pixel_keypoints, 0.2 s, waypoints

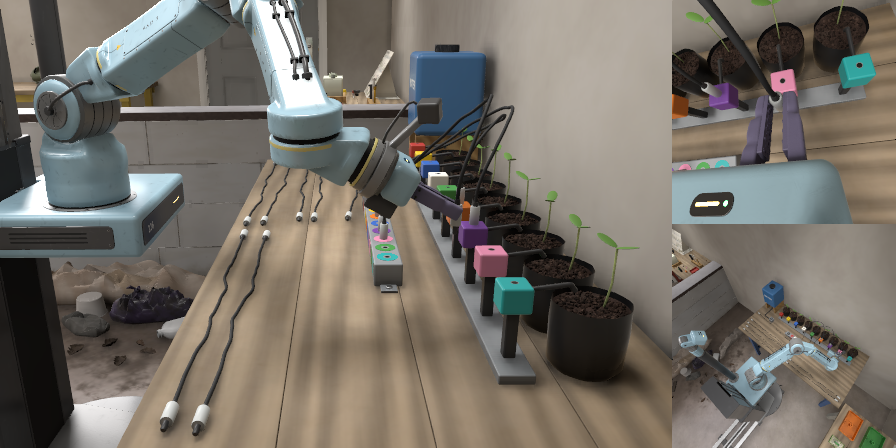R 135 -18 707, 88 46 14, -1 31 -95, 11. Base. Camera 359, -1 -95 -31

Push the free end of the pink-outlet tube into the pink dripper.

R524405499611472493613480507
